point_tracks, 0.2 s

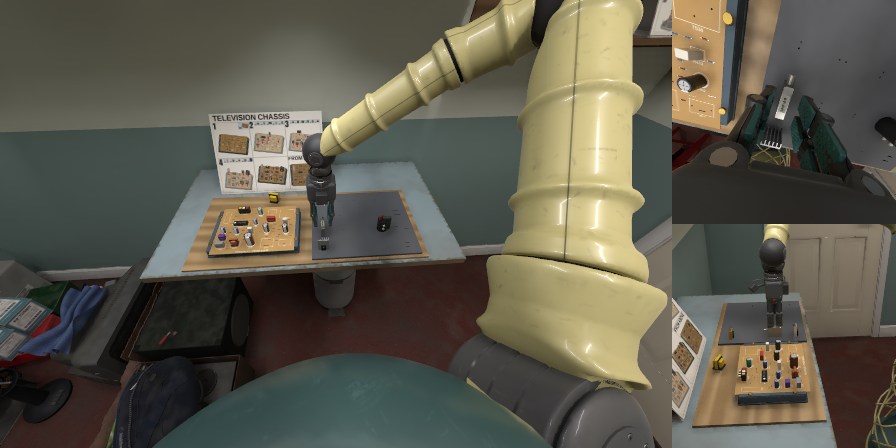R -43 -22 776, -1 70 72, 100 -5 6, 32. Camera 628, 0 -70 -72
0: (320.1, 185.9, 0.690)
1: (313.4, 216.7, 0.774)
2: (329.6, 215.8, 0.777)

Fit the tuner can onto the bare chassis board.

0: (319.8, 190.2, 0.702)
1: (313.8, 219.9, 0.787)
2: (328.6, 219.2, 0.790)
